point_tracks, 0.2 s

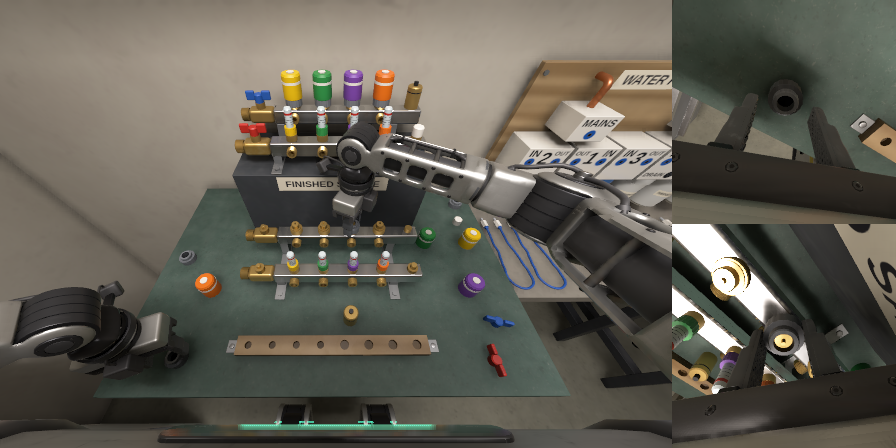R 39 1 541, 0 64 77, 45 -68 57, 37. L -324 248 425, 0 64 77, 94 -26 22, 52. Base. Head 0 50. Camera 1331, 0 -64 -77
0: (354.2, 185.3, 0.449)
1: (346.0, 232.0, 0.524)
2: (355.8, 215.7, 0.557)
10: (117.1, 337.9, 0.333)
11: (184.8, 346.3, 0.433)
12: (142.5, 361.3, 0.417)
base: (0.000, 0.000, 0.000)
head: (0.000, 0.874)

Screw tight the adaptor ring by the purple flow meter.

0: (354.1, 185.3, 0.449)
1: (347.6, 225.2, 0.538)
2: (354.3, 221.5, 0.545)
10: (117.3, 337.8, 0.333)
11: (184.9, 346.3, 0.433)
12: (142.6, 361.2, 0.417)
head: (-0.001, 0.871)
